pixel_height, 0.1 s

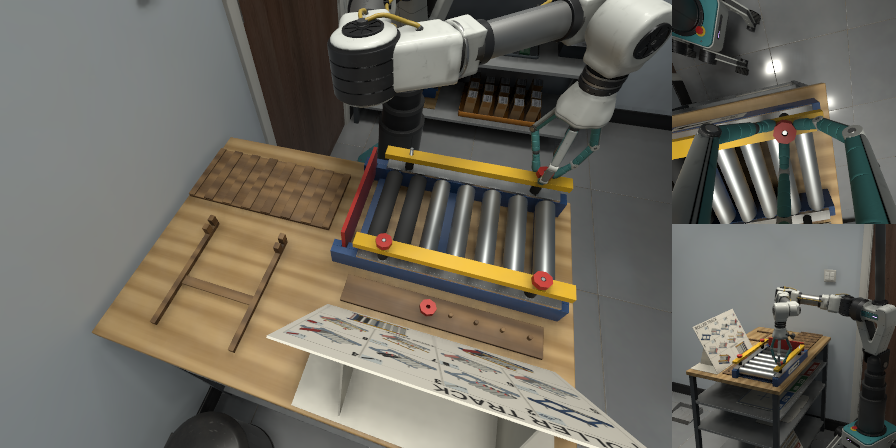R 389 570 497, 0 100 -1, 48 -1 -88, 25, tips 0 -19 199, 17 11 199, -15 9 199. Base. Camera 683, -6 82 57, 100 7 0

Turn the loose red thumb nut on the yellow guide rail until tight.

R544171114500574499485t500513495i485487494m516491494 B500500500
